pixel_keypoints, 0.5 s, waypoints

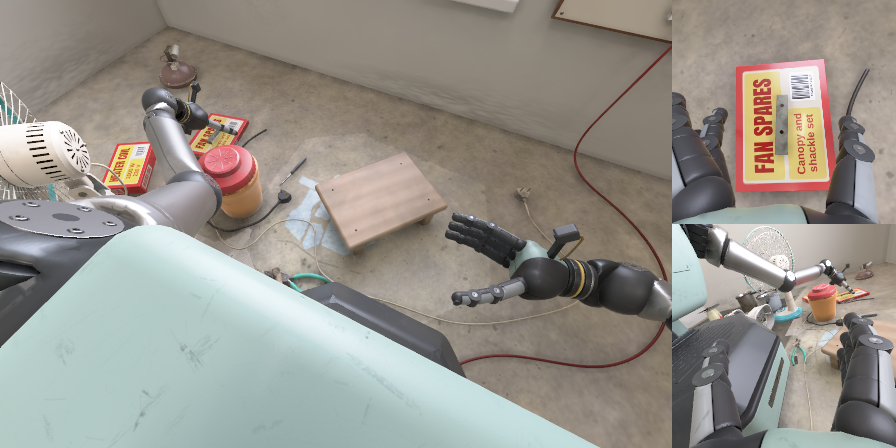R 203 57 460, -97 -16 17, 24 -69 68, 126, tips 0 -75 145, 23 74 147, 0 74 147, -23 74 147. L -411 -331 936, 14 -13 98, 93 36 -8, 126, tips 0 76 145, 23 -102 129, 0 -74 147, -23 -98 133. Camera 717, 0 -49 -87

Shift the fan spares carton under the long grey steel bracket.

R702572500 L363330513403358516365329507t500500500i500500500m500500500r500497497
